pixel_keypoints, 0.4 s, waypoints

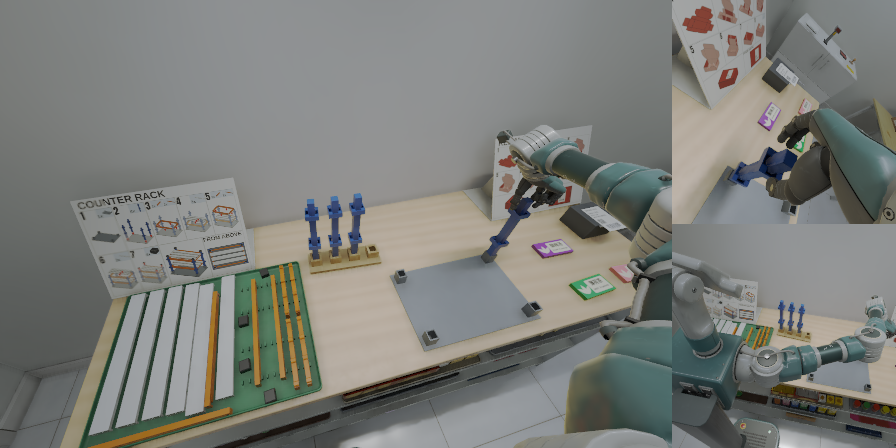R 524 -56 730, 0 70 72, 97 -18 17, 49, tips 14 15 124, 24 78 126, 6 79 125, -10 40 65, -22 39 57. Base. Head -15 46. Camera 1606, 0 -69 -72

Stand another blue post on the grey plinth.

R701386443666452442686441458t501499500i500502500m500502500r500500501l500500502 B500500500
